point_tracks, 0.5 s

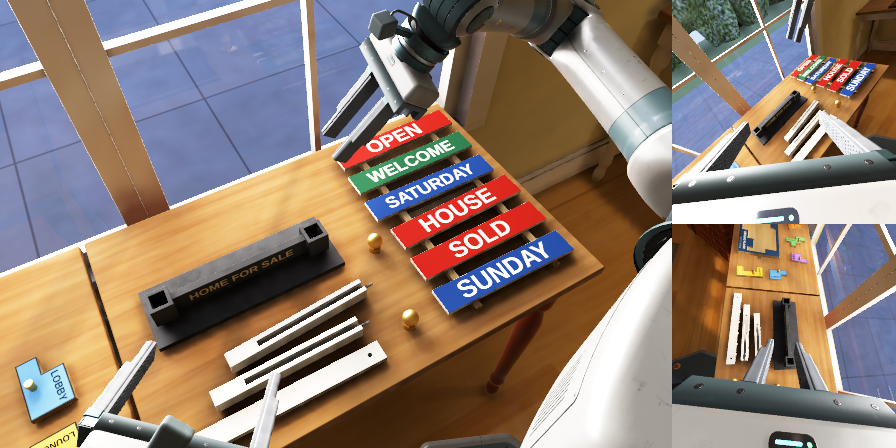R 3 -122 799, -57 58 59, -32 -81 49, 38. L -137 160 586, 5 -32 94, 97 25 3, 128. Base. Camera 951, -2 -61 -79
0: (387.6, 81.5, 0.729)
1: (343.4, 155.5, 0.785)
2: (330.6, 126.4, 0.814)
10: (171.2, 450.4, 0.472)
11: (275.1, 387.3, 0.588)
12: (142.2, 354.0, 0.583)
base: (0.000, 0.000, 0.000)

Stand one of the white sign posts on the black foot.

0: (335.9, 189.8, 0.776)
1: (297.9, 258.3, 0.818)
2: (283.8, 229.4, 0.848)
10: (170.6, 450.6, 0.472)
11: (274.6, 387.4, 0.588)
12: (141.8, 354.0, 0.584)
